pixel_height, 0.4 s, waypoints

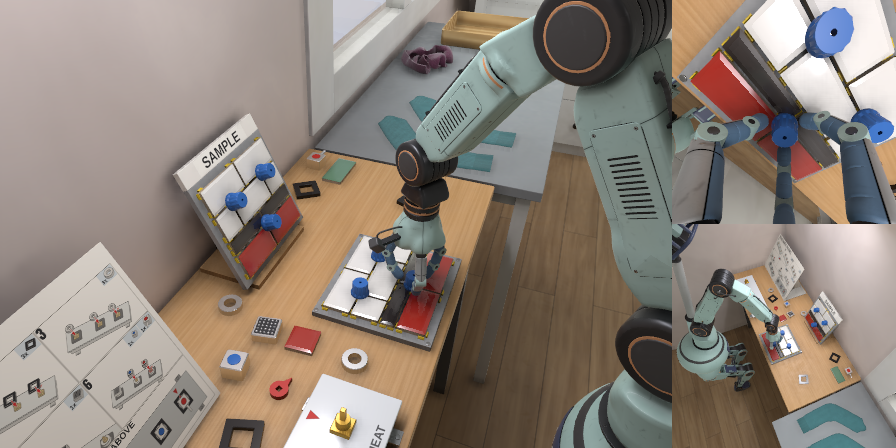R 140 688 737, 0 100 -1, -1 1 100, 42, tips 0 -29 146, 25 14 146, -25 15 147. Base. Camera 732, 0 61 79, 100 1 0

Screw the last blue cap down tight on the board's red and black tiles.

R413276044500393501501t500499500i500500500m499500500 B500500500
